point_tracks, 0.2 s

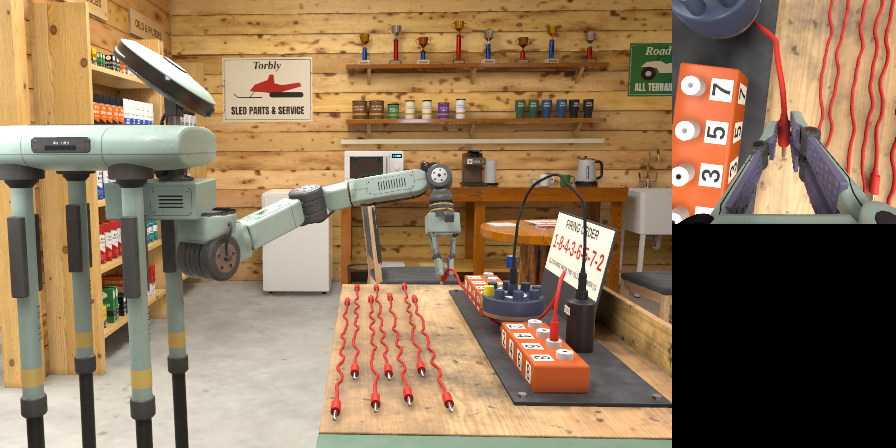R 285 118 1677, 2 98 -20, -100 1 -7, 15. Base. Camera 432, 0 -99 -12
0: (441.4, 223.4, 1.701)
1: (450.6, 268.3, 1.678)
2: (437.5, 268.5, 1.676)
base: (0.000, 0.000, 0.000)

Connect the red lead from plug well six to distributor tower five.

0: (445.4, 219.6, 1.722)
1: (453.3, 260.1, 1.664)
2: (445.6, 260.1, 1.664)
